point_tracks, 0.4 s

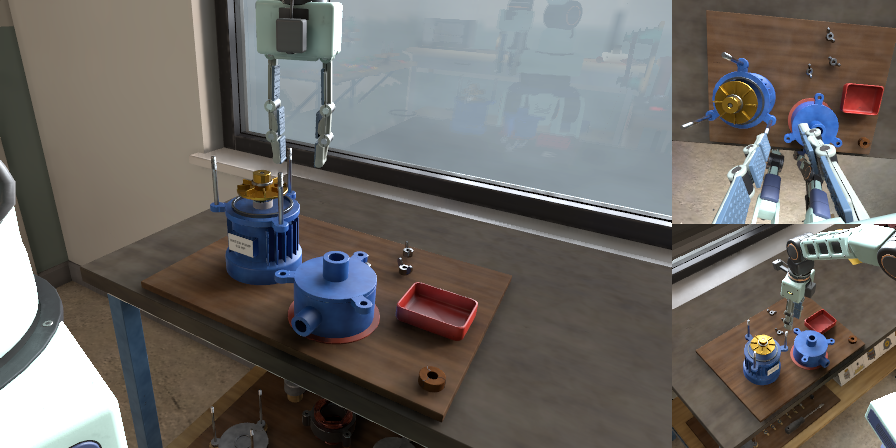R -50 -104 645, -4 90 44, 98 11 -15, 45. Base. Camera 423, 4 -90 -42
0: (299.0, 54.6, 0.592)
1: (276.0, 144.9, 0.650)
2: (321.9, 149.1, 0.640)
base: (0.000, 0.000, 0.000)

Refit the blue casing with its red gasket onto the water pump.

0: (337.1, 109.0, 0.565)
1: (305.5, 198.6, 0.622)
2: (362.5, 203.7, 0.613)
